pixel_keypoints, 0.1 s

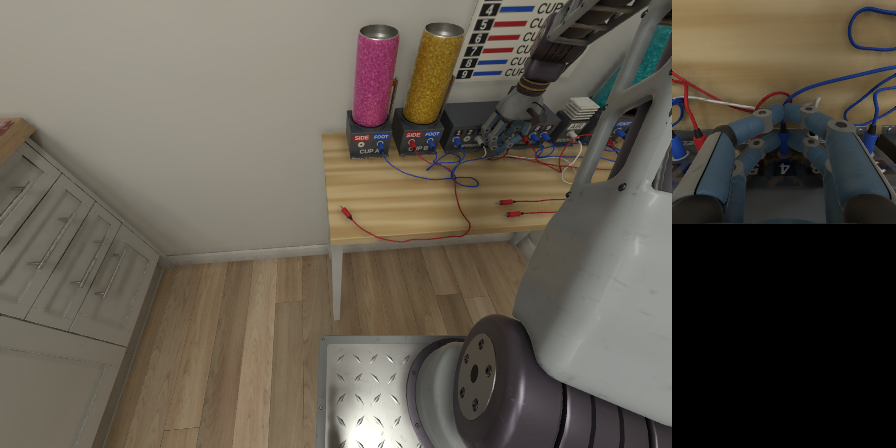R 447 -222 704, 1 58 81, -100 7 -4, 0, tips 19 -5 144, 18 5 144, -18 10 145, -18 -11 146. Base. Head 0 55. Camera 494, 0 -58 -82

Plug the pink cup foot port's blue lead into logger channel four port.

R681314507659376507654376507t500517490i500473483m500467480r500535479 B500500500
